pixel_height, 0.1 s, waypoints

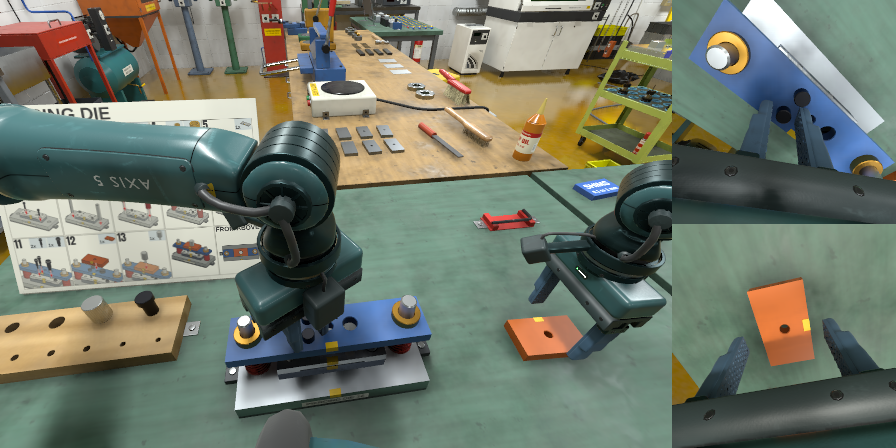R 309 377 237, 0 100 0, -10 0 99, 76. L -32 321 190, -1 100 2, 79 0 61, 24. Base. Head -8 40. Camera 426, 0 64 77, 100 0 0

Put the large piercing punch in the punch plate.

R557321049 L303320126 B500500500 E501500
